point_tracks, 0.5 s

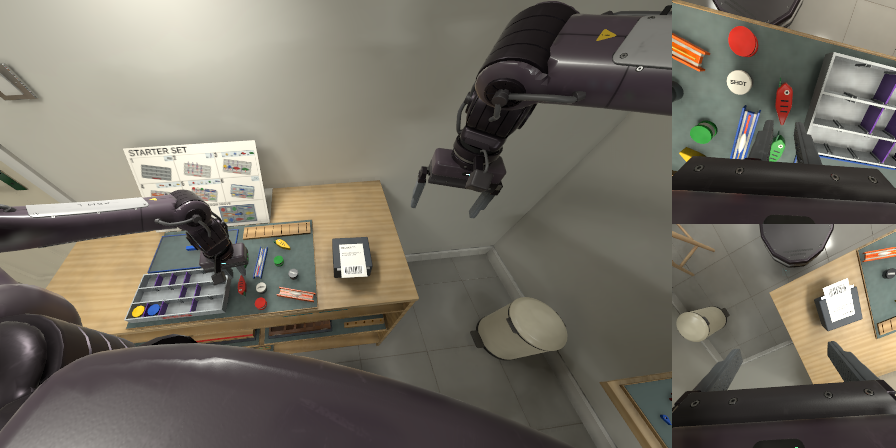R 228 -38 486, 0 60 80, -97 -19 14, 110. L -302 149 701, -1 61 80, -97 19 -15, 26. Base. Camera 1552, 0 -60 -80
0: (469.3, 158.0, 0.391)
1: (475.5, 210.6, 0.477)
2: (411.5, 199.9, 0.495)
10: (220.5, 252.0, 0.606)
11: (227.9, 273.5, 0.698)
12: (243.6, 270.2, 0.705)
base: (0.000, 0.000, 0.000)

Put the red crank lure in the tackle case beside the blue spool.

0: (469.2, 158.0, 0.390)
1: (475.4, 210.7, 0.477)
2: (411.4, 199.9, 0.495)
10: (221.4, 251.6, 0.607)
11: (228.9, 273.1, 0.699)
12: (244.5, 269.7, 0.706)
